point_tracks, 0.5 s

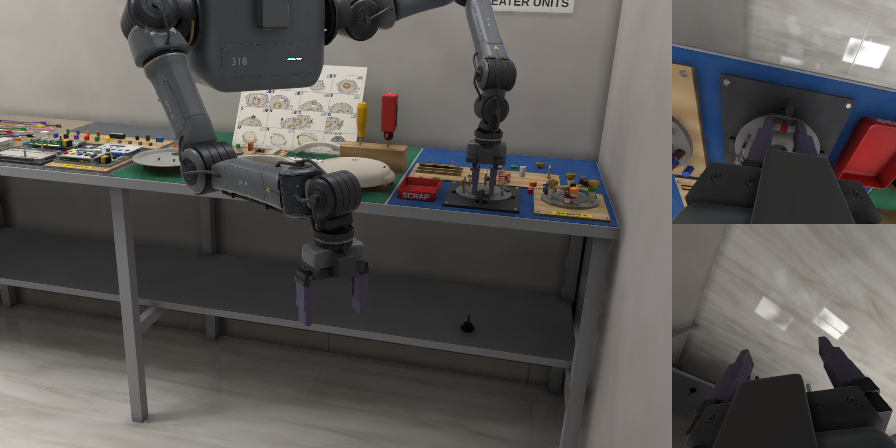R -6 148 1177, -2 94 34, -86 15 -48, 94. L 372 -86 1736, -2 94 34, -97 -11 23, 31. Base. Camera 531, 2 -94 -34
0: (332.6, 244.0, 1.136)
1: (359.4, 302.1, 1.204)
2: (301.9, 316.3, 1.149)
10: (486.6, 142.5, 1.695)
11: (471.8, 188.0, 1.742)
12: (492.2, 189.9, 1.730)
base: (0.000, 0.000, 0.000)

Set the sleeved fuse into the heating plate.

10: (486.5, 143.7, 1.696)
11: (468.7, 188.9, 1.745)
12: (495.1, 191.4, 1.729)
